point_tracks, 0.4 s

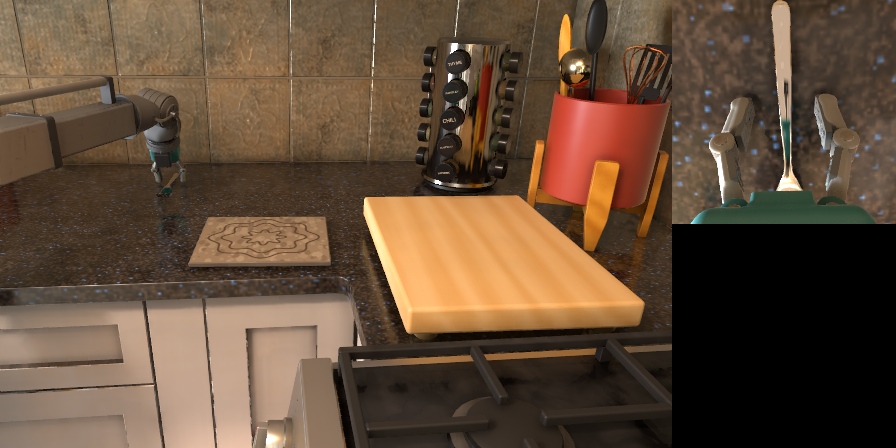R -376 -106 1230, -8 65 76, 99 -1 11, 41. Camera 1309, 2 -92 -38
0: (161.4, 135.8, 1.139)
1: (156.3, 176.5, 1.226)
2: (184.0, 176.4, 1.233)

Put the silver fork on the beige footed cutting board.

0: (161.5, 135.5, 1.139)
1: (165.5, 176.2, 1.229)
2: (175.2, 176.2, 1.231)
